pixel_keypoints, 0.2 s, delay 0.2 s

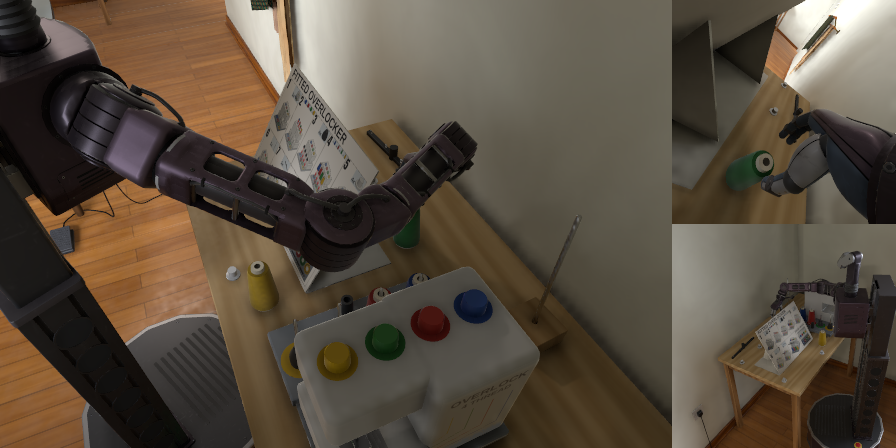R 152 -65 931, 2 70 72, -22 -70 68, 54, tips 13 6 104, 20 73 105, 5 73 105, -9 34 55, -18 33 50. Base. Camera 769, -2 -70 -72

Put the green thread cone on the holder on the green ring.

R581381506581475504568436508t500500500i500501500m500500500l501500499 B500500500
